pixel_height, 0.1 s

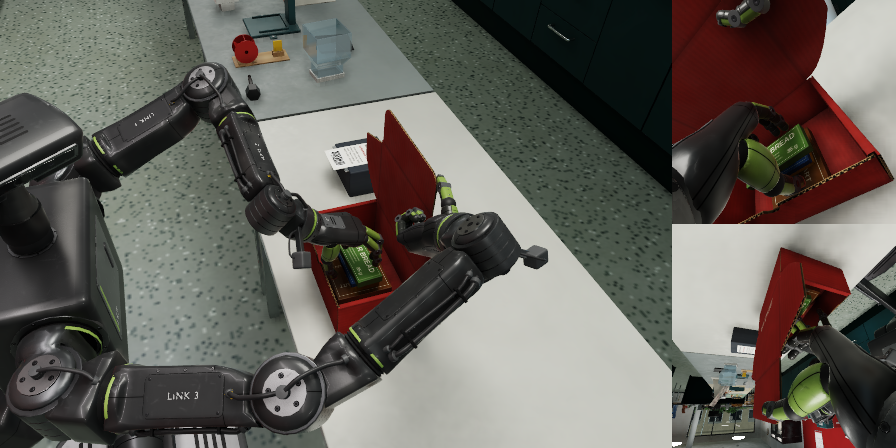R 150 595 663, -6 0 100, -38 93 -2, 70, tips 15 4 125, 24 90 125, 6 89 125, -10 40 66, -21 39 60. L 39 781 693, 19 98 8, -93 21 -29, 66, tips 15 -7 125, 24 -87 125, 6 -88 125, -10 -40 66, -21 -39 59. Base. Camera 866, 1 70 72, 100 -1 0

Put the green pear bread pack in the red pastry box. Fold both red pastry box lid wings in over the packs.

R424203269501502483501t500500500i500500500m500500501r500500499l501500500 L352265085500500500501t500501500i500500500m500500500l500500500 B500500500
